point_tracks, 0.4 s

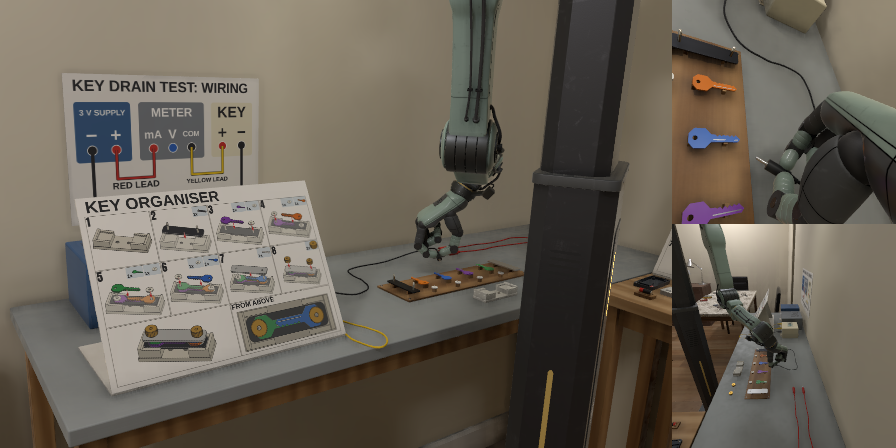R 251 83 1537, 8 96 27, -100 7 5, 0, tips 22 43 128, 25 66 131, 8 54 77, -13 51 68. Base. Camera 1265, 3 -97 -23
0: (434.8, 209.5, 1.505)
1: (440.8, 256.3, 1.537)
2: (432.7, 256.8, 1.538)
3: (0.022, 0.043, 0.128)
4: (0.025, 0.066, 0.131)
5: (0.008, 0.054, 0.077)
6: (-0.013, 0.051, 0.068)
base: (0.000, 0.000, 0.000)

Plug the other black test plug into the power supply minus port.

0: (420.0, 203.2, 1.475)
1: (429.9, 249.0, 1.515)
2: (421.6, 249.5, 1.520)
3: (0.026, 0.066, 0.115)
4: (0.030, 0.044, 0.116)
